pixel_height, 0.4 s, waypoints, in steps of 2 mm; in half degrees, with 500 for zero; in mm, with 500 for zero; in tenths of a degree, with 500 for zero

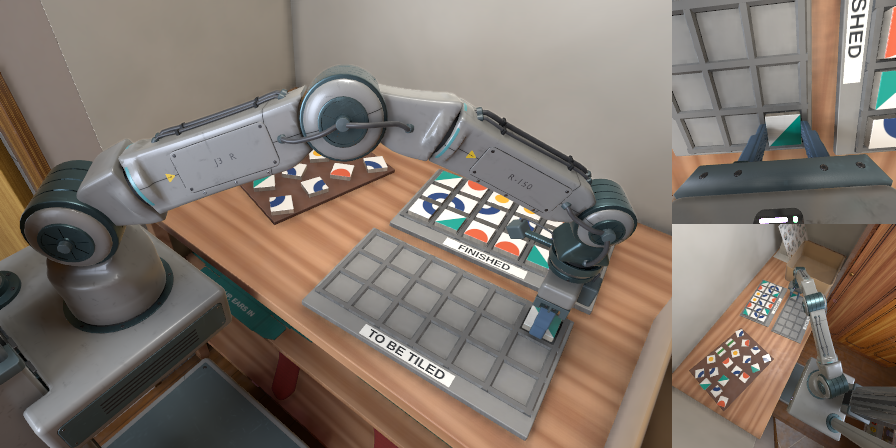R 334 603 437, -1 100 -1, 59 1 81, 47. Base. Camera 1456, 0 67 74, 100 0 0

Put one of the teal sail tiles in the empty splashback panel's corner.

R542318425500500500515 B500500500
